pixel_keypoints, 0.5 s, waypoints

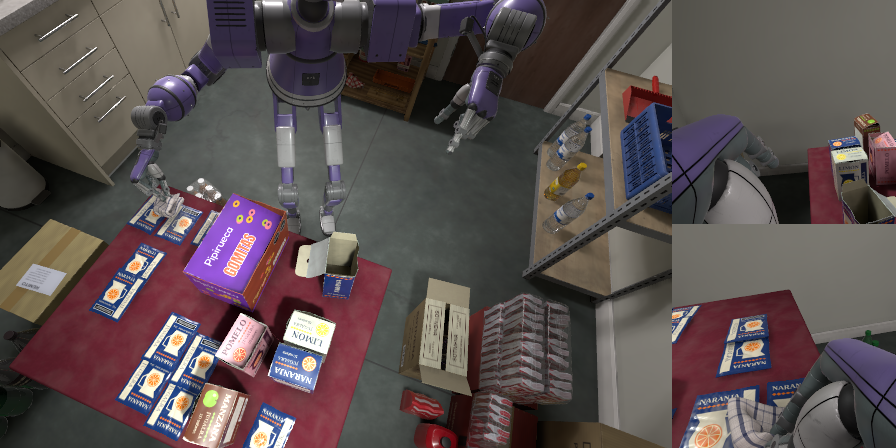R -507 -80 971, 42 78 47, -68 61 -40, 0, tips 15 36 126, 17 50 125, 6 45 63, -11 43 55. L 225 -187 685, -50 59 63, 2 -72 69, 72, tips 15 12 123, 15 -105 124, 7 -44 74, -10 -40 66. Base. Camera 877, 7 -50 -87

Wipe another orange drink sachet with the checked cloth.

R304415478341459488335466487t502522492i504481492m500500500r500500500 L653289500603348497611381503t500500500i500500501m500500500r500500500 B500500500
